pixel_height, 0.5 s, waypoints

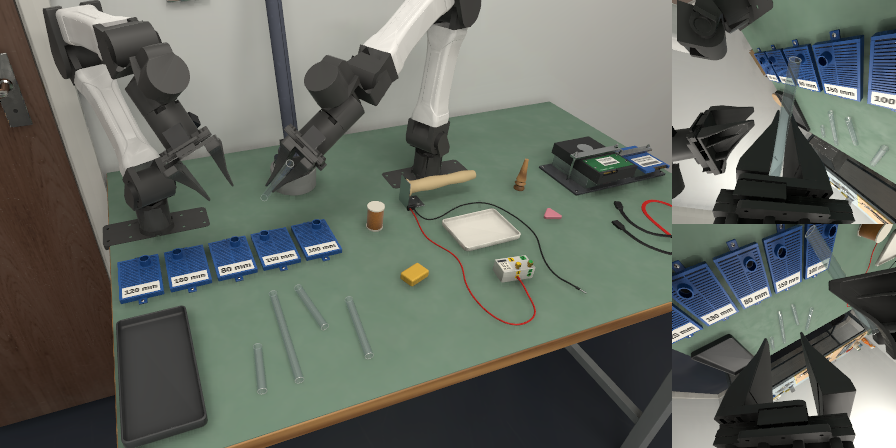R -187 462 707, 52 80 -29, 83 -40 38, 42. L -102 488 759, -69 57 -44, 72 59 -37, 13. Camera 618, 1 60 80, 100 -2 0

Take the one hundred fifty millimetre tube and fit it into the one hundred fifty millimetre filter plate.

R211192156502510505499 L263182134450531471490
